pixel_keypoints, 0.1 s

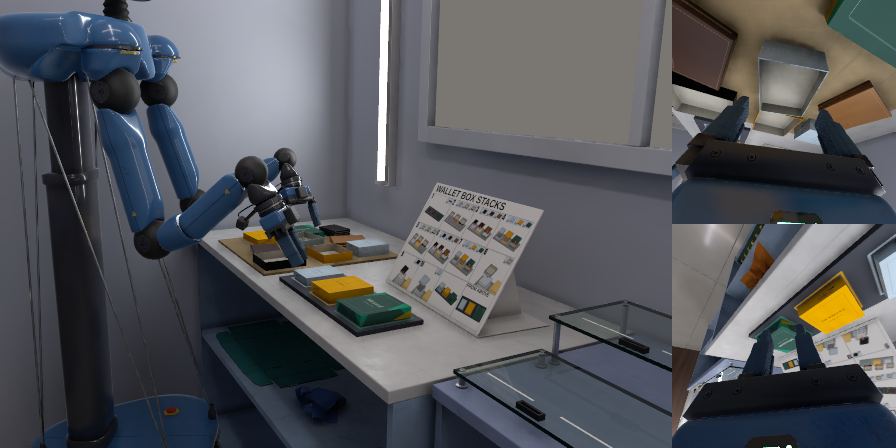R -86 79 1441, 47 88 10, 18 -21 96, 32. L -102 3 1998, 28 95 -14, 76 -14 63, 93. Base. Camera 513, 1 -98 -21

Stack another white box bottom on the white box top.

R437482500 L457448500481497500453504500 B500500500
